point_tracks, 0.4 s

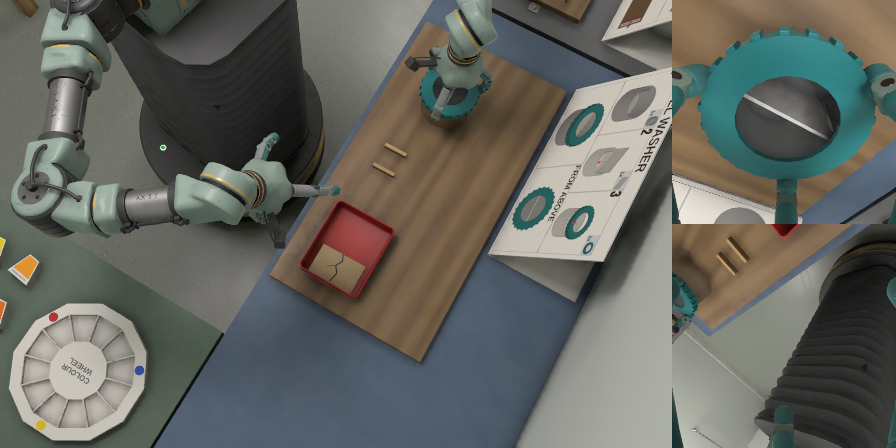R -81 -71 1240, 34 -12 93, -93 -18 32, 142, tips 0 -82 147, 71 41 147, -71 41 147. L 232 -269 1441, 1 28 96, -52 -82 24, 108, tips 0 65 147, 53 -28 147, -53 -28 147. Base. Camera 1397, 0 -28 -96
0: (257.7, 187.0, 1.129)
1: (331.8, 189.4, 1.215)
2: (246.8, 174.6, 1.266)
3: (0.000, -0.082, 0.147)
4: (0.071, 0.041, 0.147)
5: (-0.071, 0.041, 0.147)
10: (459.7, 60.2, 1.325)
11: (432.4, 65.5, 1.456)
12: (468.1, 114.4, 1.425)
13: (0.000, 0.065, 0.147)
14: (0.053, -0.028, 0.147)
15: (-0.053, -0.028, 0.147)
base: (0.000, 0.000, 0.000)

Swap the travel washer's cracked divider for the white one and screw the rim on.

0: (258.3, 187.3, 1.129)
1: (332.3, 189.7, 1.215)
2: (247.2, 174.9, 1.267)
5: (-0.071, 0.040, 0.147)
10: (459.7, 57.9, 1.324)
11: (431.9, 63.0, 1.455)
12: (469.1, 113.6, 1.422)
13: (0.000, 0.068, 0.147)
14: (0.056, -0.030, 0.147)
15: (-0.056, -0.029, 0.147)
